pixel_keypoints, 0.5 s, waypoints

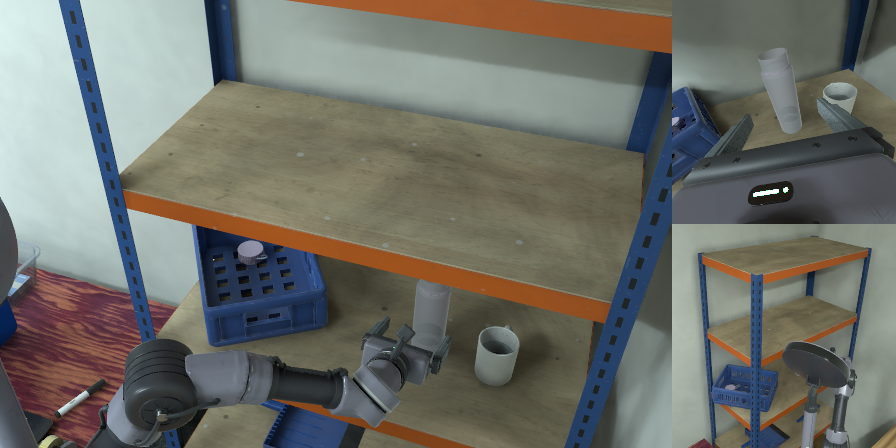R 149 206 1341, 37 -23 90, 92 25 -32, 110. Camera 1150, 0 -79 -62

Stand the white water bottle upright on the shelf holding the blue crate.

done
